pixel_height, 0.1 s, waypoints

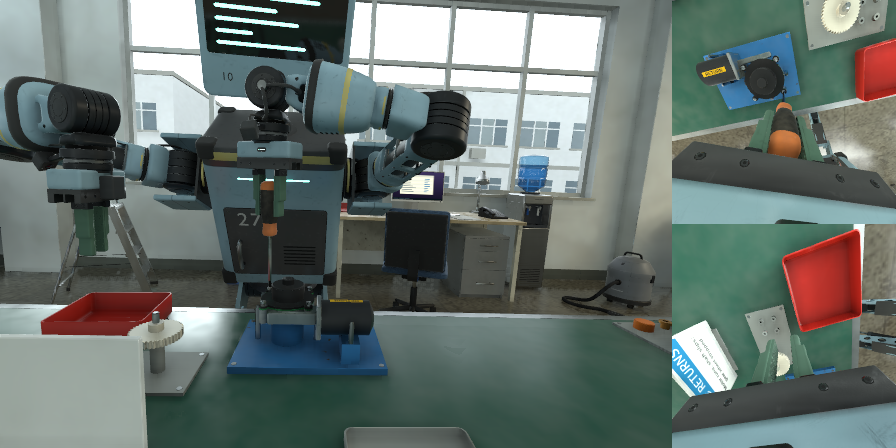R -384 131 535, 0 100 -1, -3 1 100, 19. L -120 71 625, 1 100 1, -91 0 40, 29. Base. Camera 318, 1 15 99, 100 -4 0

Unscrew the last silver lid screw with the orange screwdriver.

R093245187 L268208248499442500471 B500500500
